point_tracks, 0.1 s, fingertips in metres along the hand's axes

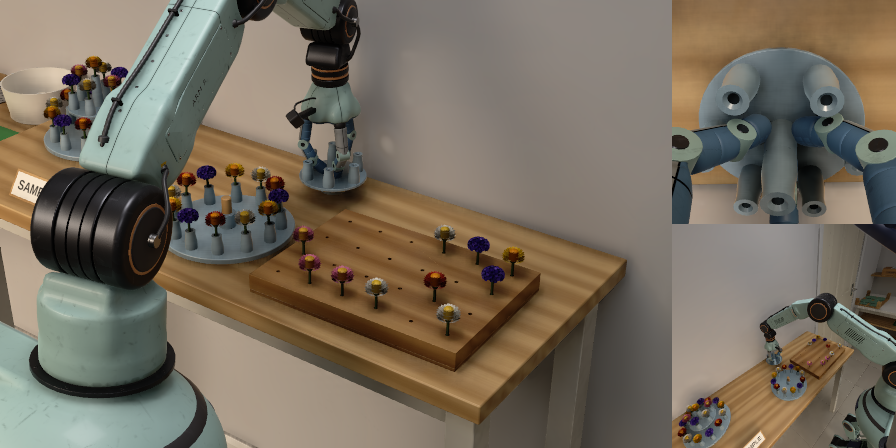R -7 -96 1849, 2 88 48, -37 -44 82, 16, tips 0 -18 146, 12 7 146, -14 8 146. Base. Camera 1713, -1 -88 -48
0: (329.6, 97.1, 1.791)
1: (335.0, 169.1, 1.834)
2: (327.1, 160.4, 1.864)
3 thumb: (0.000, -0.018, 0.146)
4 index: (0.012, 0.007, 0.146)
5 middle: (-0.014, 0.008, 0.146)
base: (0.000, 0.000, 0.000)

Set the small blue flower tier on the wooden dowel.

0: (324.2, 74.7, 1.767)
1: (328.1, 146.4, 1.816)
2: (323.5, 141.6, 1.833)
3 thumb: (0.000, -0.007, 0.141)
4 index: (0.000, 0.000, 0.138)
5 middle: (-0.001, 0.000, 0.138)
